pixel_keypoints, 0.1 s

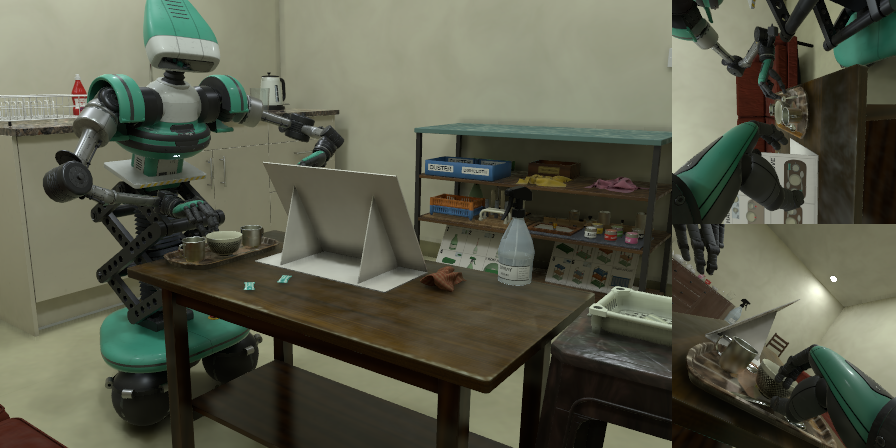R -360 21 1804, 53 78 -33, 50 -60 -62, 18, tips 16 28 125, 24 62 126, 6 60 125, -10 43 56, -22 41 51. L -77 -94 1908, 20 87 -46, 96 -7 27, 70, tips 15 -4 125, 24 -89 126, 6 -89 126, -10 -40 66, -22 -39 59. Base. Camera 1092, 0 -98 -22

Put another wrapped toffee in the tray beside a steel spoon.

R357451495374502493377494496t500505499i500499500m500500500r500498506l500498505 L467404500489451501458454499t500500500i500500500m500500500r500500499l500500500
